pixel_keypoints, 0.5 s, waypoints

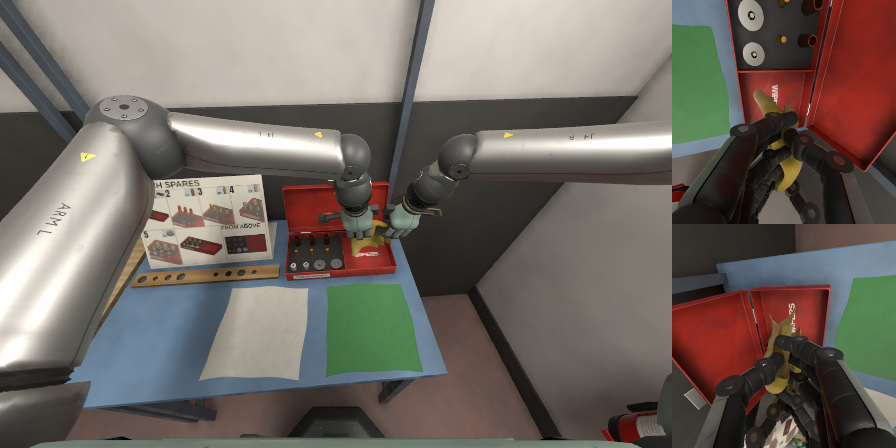R 150 12 661, -21 40 89, 6 92 -40, 1, tips 0 -9 145, 23 -1 145, 0 10 148, -23 1 146. L 67 15 657, 15 38 91, -6 -92 39, 0, tips 0 8 144, 23 6 144, 0 -9 148, -23 4 144. Base. Head 0 45. Camera 672, 0 -70 -71

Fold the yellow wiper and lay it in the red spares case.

R566469556547488550548494557t500511495i500500500m500489496r500495498 L520472554521487551522497554t500491496i500500500m500510496r500501500 B500500500
